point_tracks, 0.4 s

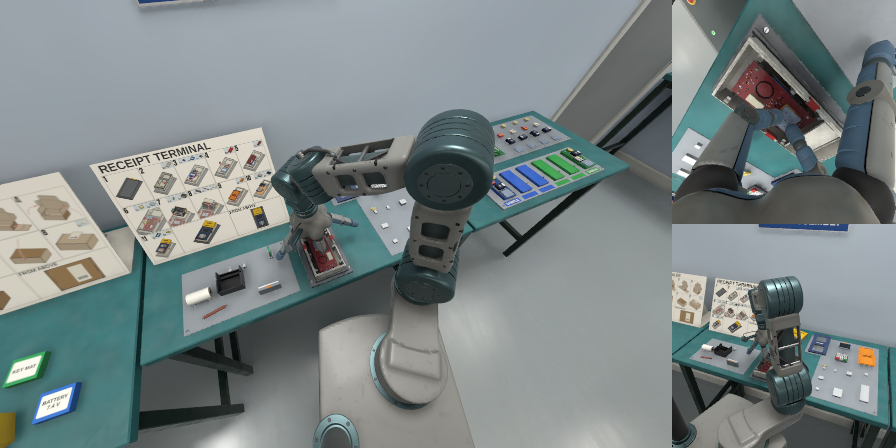R -51 50 690, 13 54 83, -39 -74 54, 10, tips 0 -14 158, 119 0 143, 0 16 158, -118 0 143. Base. Camera 637, 0 -59 -81
0: (308.7, 217.3, 0.591)
1: (319.6, 244.3, 0.682)
2: (316.0, 236.1, 0.699)
3: (0.000, -0.014, 0.158)
4: (0.119, 0.000, 0.143)
5: (0.000, 0.016, 0.158)
6: (-0.118, 0.000, 0.143)
base: (0.000, 0.000, 0.000)

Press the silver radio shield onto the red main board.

0: (309.0, 219.3, 0.597)
1: (319.1, 244.3, 0.691)
2: (316.7, 239.0, 0.702)
3: (0.000, -0.011, 0.156)
4: (0.119, 0.000, 0.142)
5: (0.000, 0.011, 0.155)
